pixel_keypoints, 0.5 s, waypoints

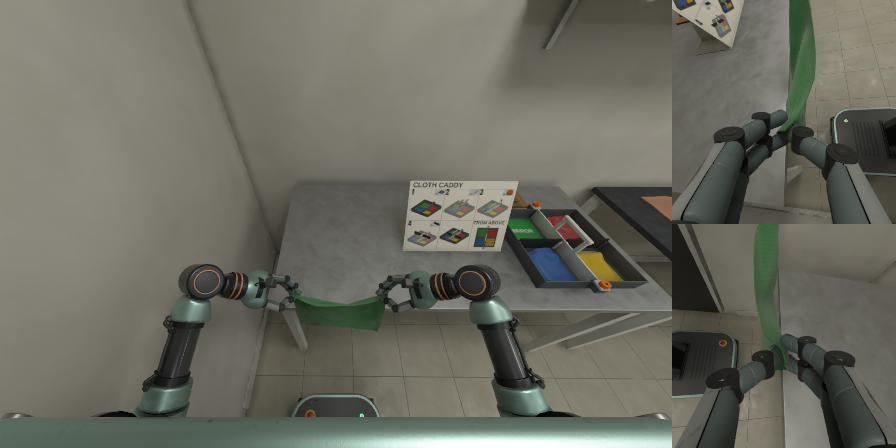R 132 194 614, -67 33 67, 1 -89 45, 0, tips 0 -7 146, 12 4 148, -12 4 147. L -118 193 615, 67 33 66, 0 90 -44, 0, tips 0 5 146, 12 -5 148, -12 -1 147. Base. Head 0 49. Camera 1610, 0 -66 -75

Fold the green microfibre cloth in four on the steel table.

R578572617543587604542577602t500518491i500484492m500485492 L425571617460587604461577602t500482490i500517491m500512494 B500500500
